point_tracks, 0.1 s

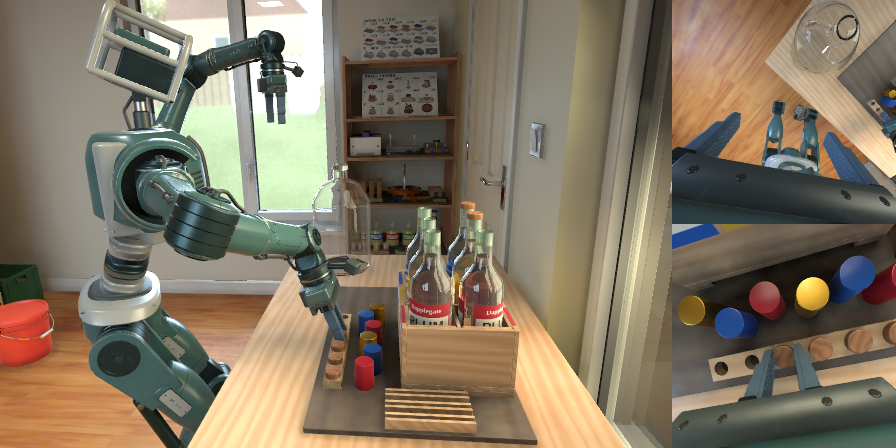R 8 223 948, 36 90 22, -11 28 -95, 25. L -175 -306 1321, 3 96 26, 38 23 -89, 110. Base. Camera 509, -3 -96 -26
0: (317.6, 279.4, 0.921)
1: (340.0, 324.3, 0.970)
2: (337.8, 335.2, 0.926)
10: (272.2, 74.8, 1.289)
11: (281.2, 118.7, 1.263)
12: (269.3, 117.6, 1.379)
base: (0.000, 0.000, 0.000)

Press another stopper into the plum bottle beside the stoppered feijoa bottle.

0: (317.4, 276.2, 0.919)
1: (339.3, 324.2, 0.956)
2: (338.3, 329.0, 0.937)
